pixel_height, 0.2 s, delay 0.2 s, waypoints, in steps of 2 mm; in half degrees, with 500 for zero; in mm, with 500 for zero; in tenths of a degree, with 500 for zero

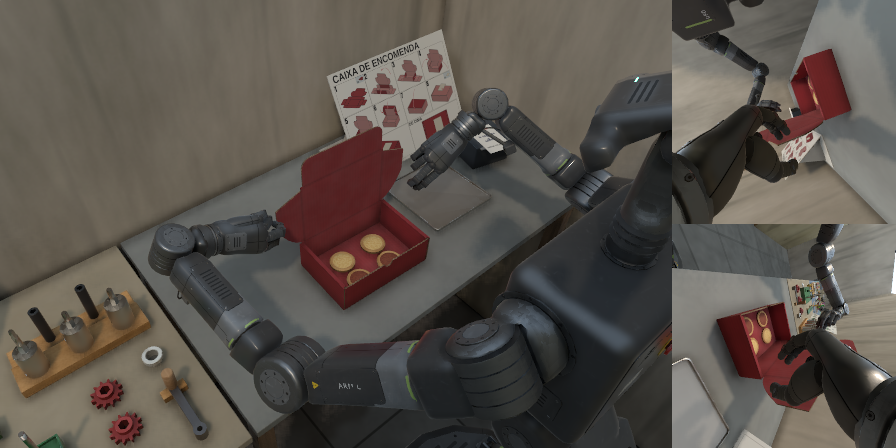R 192 827 977, -50 83 25, -50 -4 -86, 38, tips 15 20 124, 24 73 125, 7 73 126, -10 40 66, -21 39 59. L -155 806 794, 16 42 89, -98 0 17, 40, tips 15 -19 124, 24 -74 125, 6 -74 125, -10 -40 66, -22 -40 59. Base. Camera 1838, 0 71 71, 100 0 0

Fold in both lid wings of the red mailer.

R425164513510489513501t500499500i500500500m500500500r500500500l500500500 L260226516499499500499t500500500i500500500m500500500r500500500l500500500 B500501500
